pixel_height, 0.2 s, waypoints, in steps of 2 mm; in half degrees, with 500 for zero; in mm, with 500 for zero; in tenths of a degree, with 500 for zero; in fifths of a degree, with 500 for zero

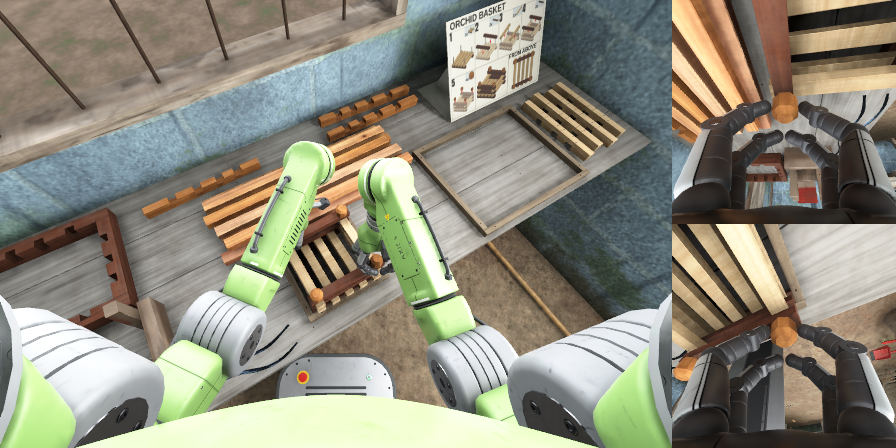R 96 684 255, 4 97 -23, 99 -2 11, 29, tips 19 -22 146, 18 23 147, -18 9 142, -18 -8 142. L -137 682 322, -36 92 -15, 38 0 -93, 29, tips 18 23 146, 18 -22 146, -18 -8 142, -18 9 142. Base. Head 0 62. Camera 1599, 0 88 47, 100 0 0

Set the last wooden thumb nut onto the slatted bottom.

R377265457515500503511t500493500i500505499m500515503r500485503 L277238458507500484511t500507500i500495500m500484504r500514503 B500500500 E500500
